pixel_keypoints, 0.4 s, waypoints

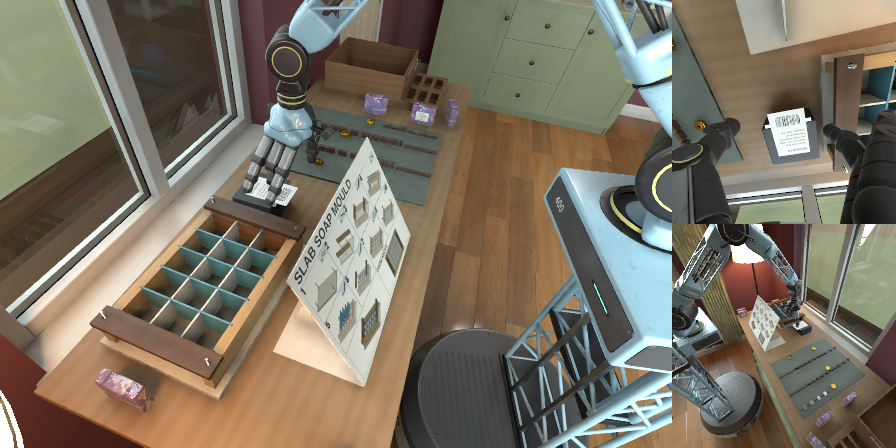R -101 -130 902, -6 68 73, -56 58 -59, 114, tips 0 -72 176, 30 121 161, 0 65 178, -30 124 157. Base. Camera 726, 6 -69 -72

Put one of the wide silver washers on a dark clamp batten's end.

R483325573497378550466401584t500513500i500504496m500481500r500501500 B500500500
